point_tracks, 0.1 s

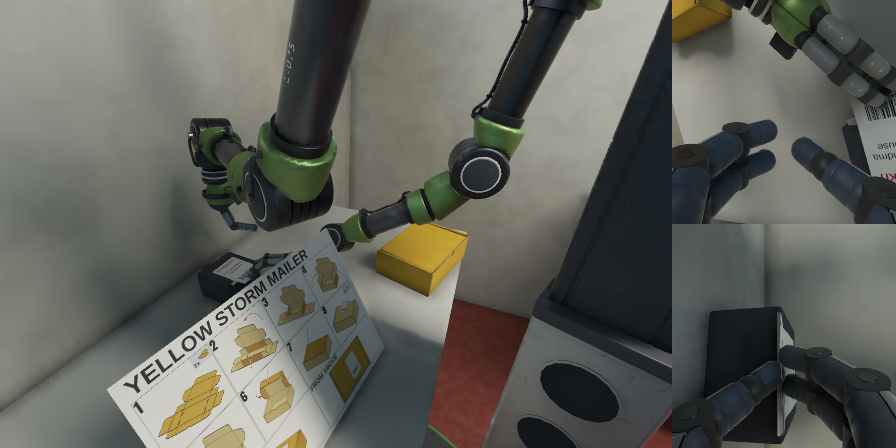R -207 128 813, -99 14 3, -14 -87 -48, 0, tips 0 -8 145, 12 5 147, -12 5 147. L -204 -5 810, 49 60 63, -66 73 -18, 10, tips 0 14 146, 12 -13 147, -12 -13 146. Base. Camera 582, 0 -88 -48
0: (300.6, 266.1, 0.809)
1: (255.6, 275.7, 0.818)
2: (253.6, 269.5, 0.808)
3: (0.000, -0.008, 0.145)
4: (0.012, 0.005, 0.147)
5: (-0.012, 0.005, 0.147)
10: (221.7, 189.7, 0.734)
11: (251.2, 225.3, 0.807)
12: (259.4, 216.8, 0.812)
13: (0.000, 0.014, 0.146)
14: (0.012, -0.013, 0.147)
15: (-0.012, -0.013, 0.146)
base: (0.000, 0.000, 0.000)

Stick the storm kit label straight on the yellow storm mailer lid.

0: (305.3, 262.0, 0.794)
1: (259.5, 271.7, 0.803)
2: (257.4, 265.4, 0.793)
3: (0.000, 0.001, 0.141)
4: (0.012, -0.003, 0.144)
5: (-0.012, -0.003, 0.144)
10: (222.1, 189.5, 0.734)
11: (251.5, 225.2, 0.806)
12: (259.9, 216.6, 0.812)
14: (0.012, -0.013, 0.146)
